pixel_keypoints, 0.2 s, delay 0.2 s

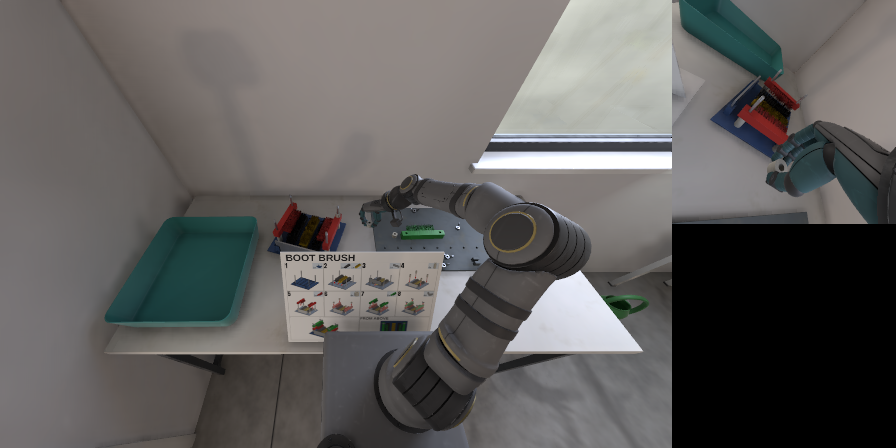R 112 -2 760, 1 65 76, -85 -39 34, 12, tips 13 25 104, 20 49 105, 5 52 105. Base. Head 0 50. Camera 749, 0 -64 -77

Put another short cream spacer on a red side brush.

R496462482499501489494500479t501508498i500496499m500496499 B500500500
